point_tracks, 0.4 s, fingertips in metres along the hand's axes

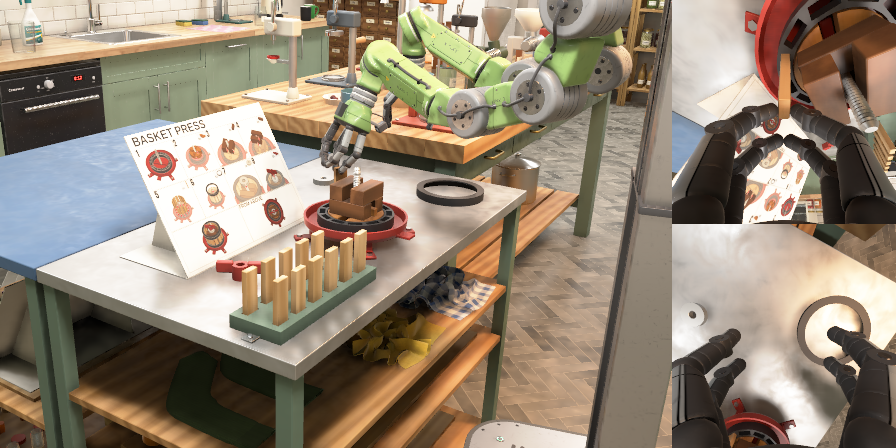R 191 -269 1953, -1 85 53, 99 6 -8, 89, tips 19 -52 147, 18 53 147, -18 53 147, -18 -52 147. L -6 -137 1705, -42 90 12, 46 32 -83, 11, tips 18 13 147, 18 -14 147, -18 -7 146, -18 8 146. Base. Camera 630, 2 -93 -36
0: (410.9, 76.4, 1.889)
1: (387.0, 119.1, 1.957)
2: (429.0, 121.3, 1.948)
3 thumb: (0.019, -0.052, 0.147)
4 index: (0.018, 0.053, 0.147)
5 middle: (-0.018, 0.053, 0.147)
6 ring: (-0.018, -0.052, 0.147)
10: (354.5, 114.6, 1.690)
11: (335.6, 164.7, 1.692)
12: (329.3, 161.2, 1.718)
13 thumb: (0.018, 0.013, 0.147)
14 index: (0.018, -0.014, 0.147)
15 middle: (-0.018, -0.007, 0.146)
16 ring: (-0.018, 0.008, 0.146)
base: (0.000, 0.000, 0.000)

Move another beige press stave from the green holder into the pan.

0: (411.0, 76.3, 1.889)
1: (387.1, 119.0, 1.957)
2: (429.0, 121.2, 1.948)
3 thumb: (0.019, -0.053, 0.147)
6 ring: (-0.018, -0.053, 0.147)
10: (355.4, 104.7, 1.632)
11: (338.8, 157.6, 1.627)
12: (328.7, 153.2, 1.659)
13 thumb: (0.018, 0.018, 0.147)
14 index: (0.018, -0.019, 0.147)
15 middle: (-0.018, -0.017, 0.147)
16 ring: (-0.018, 0.017, 0.147)
